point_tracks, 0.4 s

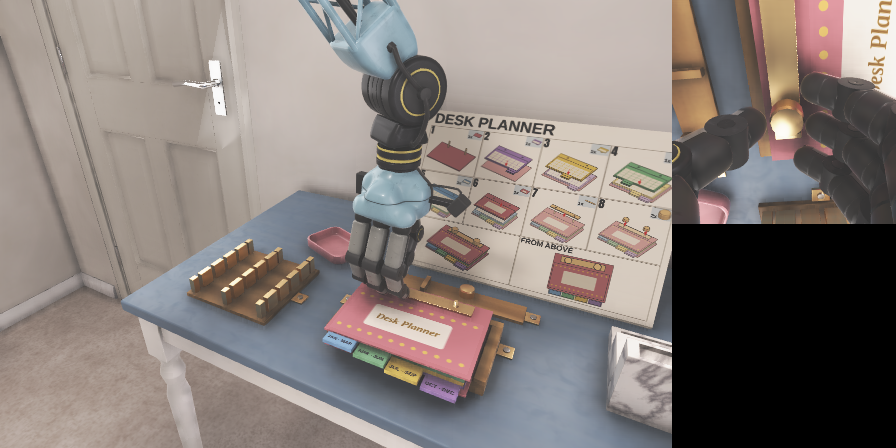R 87 76 661, 1 89 46, -60 37 -71, 28, tips 0 -25 176, 30 20 177, 0 26 179, -30 19 177. Base. Camera 450, -2 -89 -46
0: (395.1, 201.1, 0.606)
1: (398.6, 265.1, 0.677)
2: (383.0, 279.2, 0.644)
3: (0.000, -0.025, 0.176)
4: (0.030, 0.020, 0.177)
5: (0.000, 0.026, 0.179)
6: (-0.030, 0.019, 0.177)
base: (0.000, 0.000, 0.000)

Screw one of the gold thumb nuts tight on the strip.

0: (394.2, 200.9, 0.605)
1: (383.7, 261.7, 0.686)
2: (396.8, 282.5, 0.635)
3: (0.000, -0.032, 0.176)
4: (0.030, 0.029, 0.178)
5: (0.000, 0.030, 0.179)
6: (-0.030, 0.029, 0.178)
